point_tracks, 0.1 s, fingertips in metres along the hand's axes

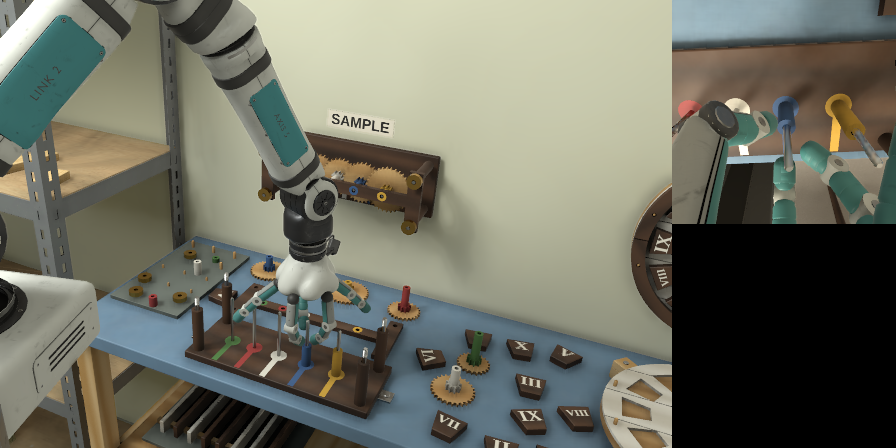R -51 182 1021, -4 90 43, 18 43 -88, 27, tips 0 -22 147, 112 -36 130, 13 18 146, -12 18 146, -112 -36 130. Base. Camera 688, 6 -90 -43
0: (306.3, 268.5, 0.969)
1: (303.0, 321.7, 1.042)
2: (306.9, 338.1, 1.000)
3 thumb: (0.000, -0.022, 0.147)
4 index: (0.112, -0.036, 0.130)
5 middle: (0.013, 0.018, 0.146)
6 ring: (-0.012, 0.018, 0.146)
7 little: (-0.112, -0.036, 0.130)
base: (0.000, 0.000, 0.000)

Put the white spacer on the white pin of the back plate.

0: (303.1, 240.3, 0.959)
1: (298.5, 296.2, 1.031)
2: (304.2, 311.5, 0.990)
3 thumb: (0.000, -0.023, 0.146)
4 index: (0.113, -0.036, 0.129)
5 middle: (0.012, 0.018, 0.146)
6 ring: (-0.013, 0.018, 0.146)
7 little: (-0.113, -0.036, 0.129)
